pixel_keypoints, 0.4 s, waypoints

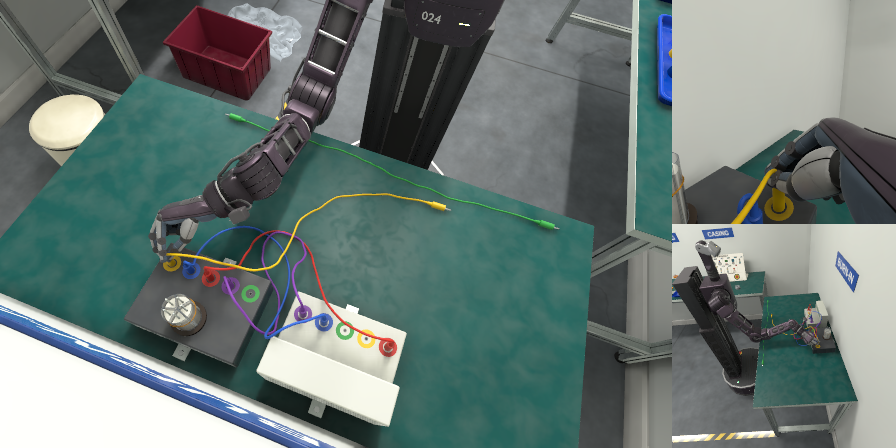R -283 51 654, -38 88 28, -92 -32 -24, 0, tips 16 38 104, 22 42 105, 6 48 107, -8 35 48, -18 34 43. Base. Camera 713, 6 -44 -90

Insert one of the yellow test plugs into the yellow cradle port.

R346444487336545491320539489t497508497i496494498m499490496r500501499l500500500 B500500500
